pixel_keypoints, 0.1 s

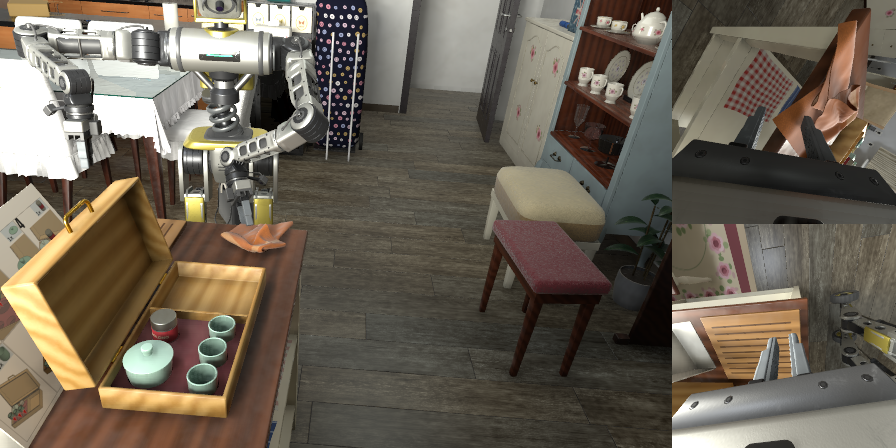R -665 -165 1337, -6 92 39, -8 -40 91, 16. L -262 0 1479, 24 96 -15, 35 -23 -91, 50. Base. Camera 726, 6 -87 -48

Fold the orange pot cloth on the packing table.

R246340500 L404440492414495497411502487 B500500500
